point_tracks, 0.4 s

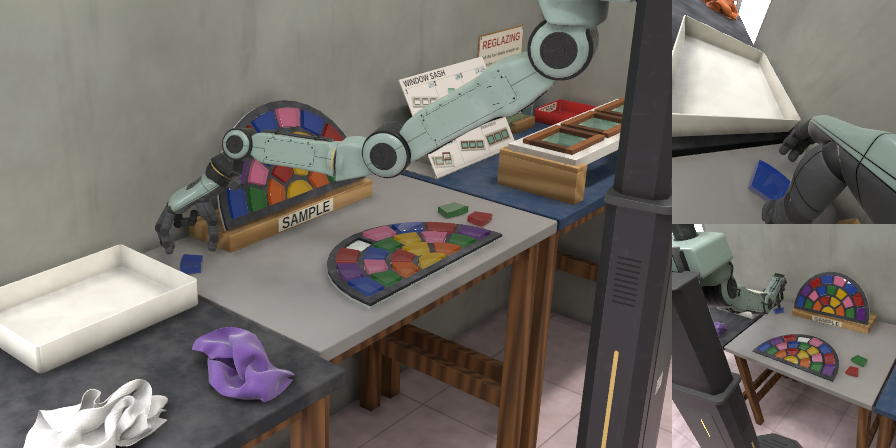R -328 46 2137, 0 92 38, -100 1 -3, 74, tips 19 10 149, 31 103 150, 8 103 150, -13 49 79. Base. Camera 927, 1 -92 -39
0: (186.6, 193.8, 2.091)
1: (210.7, 243.2, 2.138)
2: (168.8, 243.8, 2.135)
3: (0.019, 0.010, 0.149)
4: (0.031, 0.103, 0.150)
5: (0.008, 0.103, 0.150)
6: (-0.013, 0.049, 0.079)
base: (0.000, 0.000, 0.000)

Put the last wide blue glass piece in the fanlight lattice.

0: (187.2, 194.9, 2.092)
1: (210.9, 244.4, 2.139)
2: (168.9, 244.7, 2.136)
3: (0.019, 0.009, 0.149)
